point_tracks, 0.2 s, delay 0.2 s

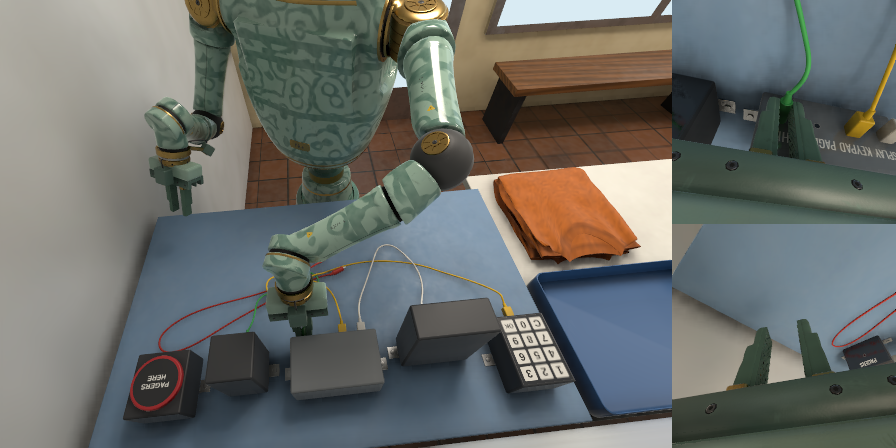R -376 -38 762, -14 85 50, 92 31 -26, 28. L -67 225 656, 6 81 59, 99 -10 3, 11. Base. Camera 709, -2 -59 -80
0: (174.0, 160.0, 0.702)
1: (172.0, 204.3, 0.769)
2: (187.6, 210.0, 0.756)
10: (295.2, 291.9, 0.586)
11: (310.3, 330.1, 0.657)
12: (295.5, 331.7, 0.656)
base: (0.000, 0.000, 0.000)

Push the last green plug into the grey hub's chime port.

0: (173.9, 159.9, 0.702)
1: (171.9, 204.2, 0.769)
2: (187.5, 210.0, 0.756)
10: (294.8, 290.9, 0.583)
11: (313.6, 329.0, 0.655)
12: (291.5, 331.4, 0.653)
